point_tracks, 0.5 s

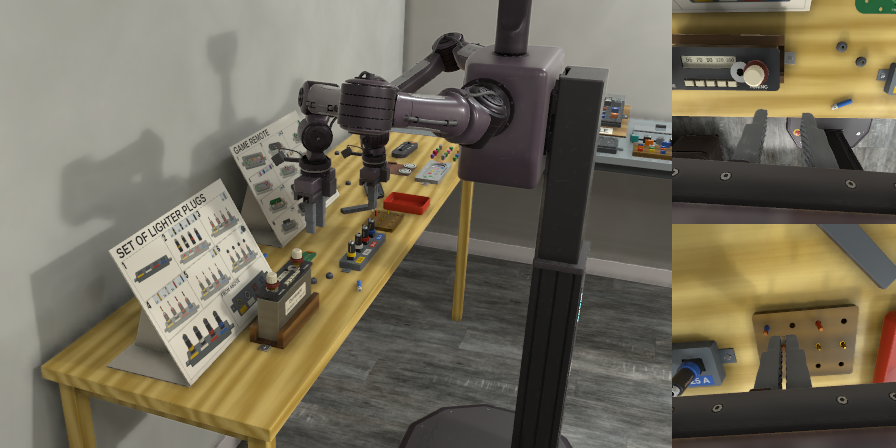R 106 -58 2143, -1 92 39, 37 -36 85, 4. L -46 1 1640, -1 92 39, 44 -35 83, 32. Base. Camera 1661, 1 -92 -40
0: (372.8, 163.9, 2.096)
1: (370.2, 204.5, 2.133)
2: (372.9, 201.7, 2.154)
10: (314.2, 172.4, 1.593)
11: (319.8, 219.4, 1.662)
12: (309.0, 227.5, 1.619)
base: (0.000, 0.000, 0.000)

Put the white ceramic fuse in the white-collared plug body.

0: (365.7, 164.3, 1.975)
1: (363.5, 207.1, 2.014)
2: (365.9, 204.6, 2.031)
10: (314.0, 172.6, 1.592)
11: (319.6, 219.6, 1.661)
12: (308.9, 227.7, 1.618)
